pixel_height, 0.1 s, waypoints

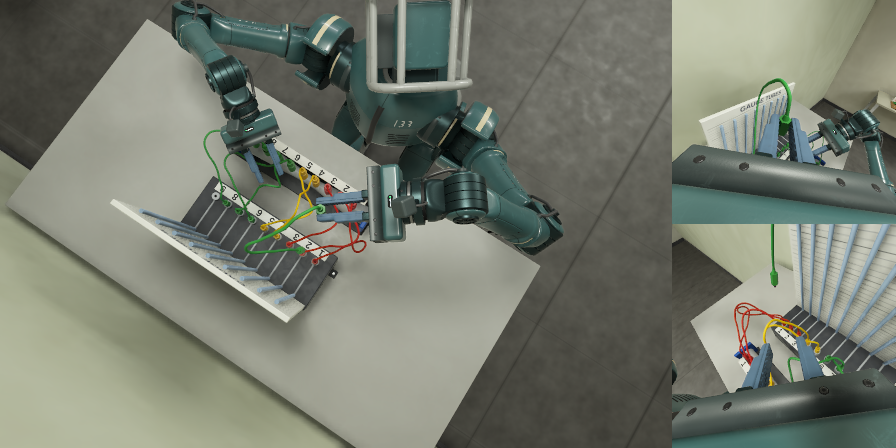R -145 857 224, 30 61 -73, -93 0 -38, 34. L -19 638 107, -96 28 -3, -4 0 100, 15. Base. Camera 1187, 0 99 13, 100 0 0

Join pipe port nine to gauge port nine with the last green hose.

R268172330500498500500 L324209549500500500485 B492489508
